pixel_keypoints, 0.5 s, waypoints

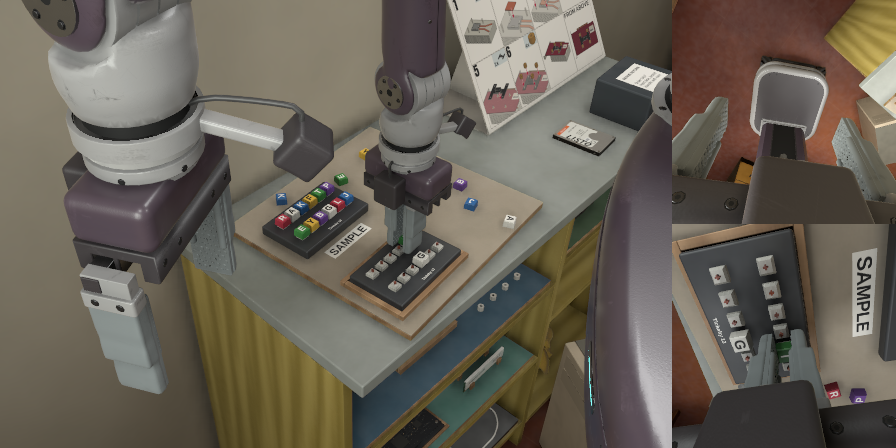R 87 16 967, 2 76 65, -76 -41 50, 14. L -100 54 489, 2 76 65, 30 -62 72, 94. Camera 686, -2 -76 -65

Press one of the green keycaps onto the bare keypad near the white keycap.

R571416509574534512560525505 L311396500381538500302727500
